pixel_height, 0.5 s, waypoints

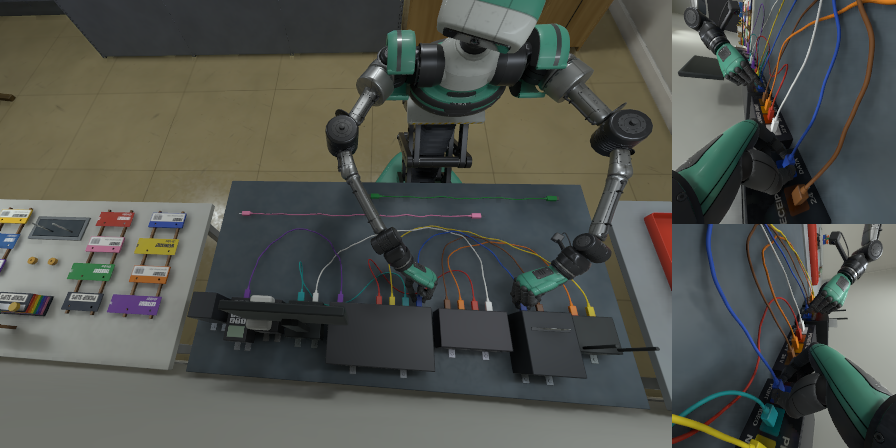R 166 891 161, -4 76 -65, 100 1 -5, 2, tips 17 35 124, 17 59 126, 7 45 63, -10 43 56, -22 41 51. L 449 891 140, -3 77 -64, 100 -2 -6, 2, tips 16 -35 124, 16 -59 125, 7 -45 63, -10 -43 56, -22 -42 51. Base. Camera 939, -8 91 41, 100 8 0

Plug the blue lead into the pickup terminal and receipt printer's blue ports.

R417301045494500501498t501530486i505469484m500500500r500500500l501500500 L523307045495499500498t502472487i506529486m500500500r500500500l500500500 B500500500
